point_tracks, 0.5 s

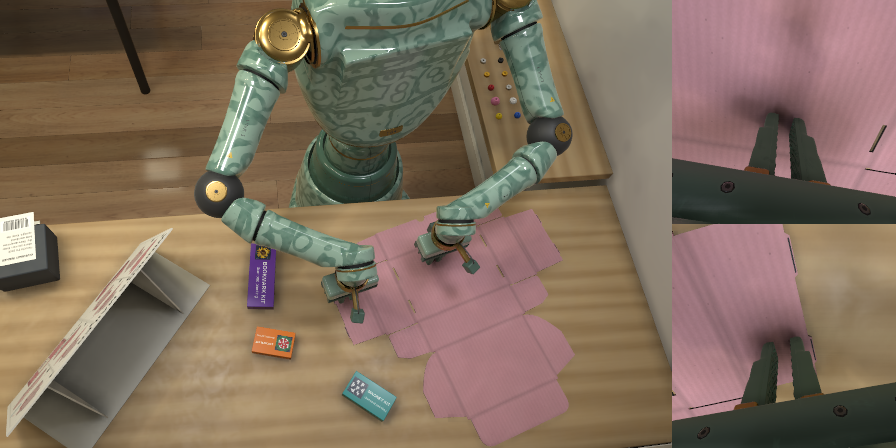R 22 161 1283, -7 42 91, -93 29 -21, 14. L 227 79 1336, -6 42 91, -93 29 -20, 13. Base. Camera 1243, 7 -42 -91
0: (350.0, 277.2, 1.174)
1: (351.9, 292.6, 1.286)
2: (337.7, 297.4, 1.279)
10: (444.5, 236.5, 1.227)
11: (425.9, 258.9, 1.333)
12: (438.6, 254.6, 1.339)
base: (0.000, 0.000, 0.000)

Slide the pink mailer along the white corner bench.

0: (346.4, 278.9, 1.174)
1: (350.8, 292.8, 1.288)
2: (331.5, 299.2, 1.278)
10: (442.2, 238.4, 1.226)
11: (420.8, 261.0, 1.330)
12: (438.7, 255.1, 1.340)
